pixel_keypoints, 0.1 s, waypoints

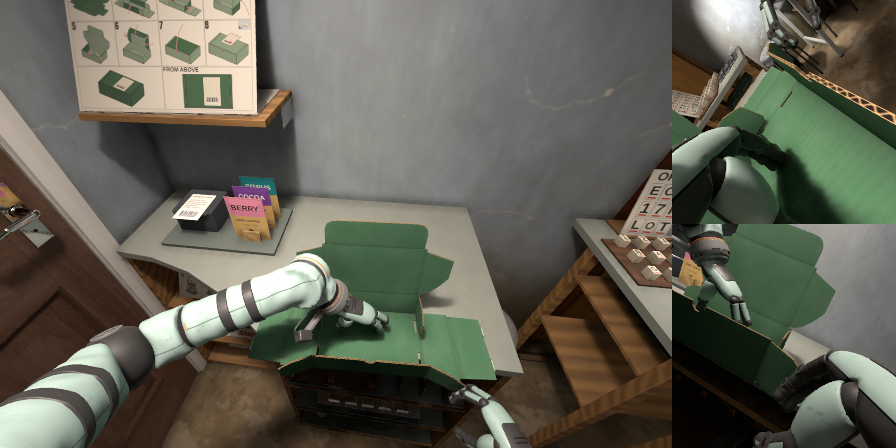R 203 318 457, -37 41 83, 9 -87 48, 30, tips 12 18 104, 17 61 105, 4 61 106. L 50 222 585, 4 66 75, -100 -2 7, 76, tips 13 5 105, 18 -83 105, 4 -84 105. Base. Head 8 34. Camera 1368, -2 -75 -66

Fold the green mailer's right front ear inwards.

R678755584618773565614718566t500500500i500500500m500500500 L523623522503659516540660519t515489501i498504502m500499500 B500499500 E497502
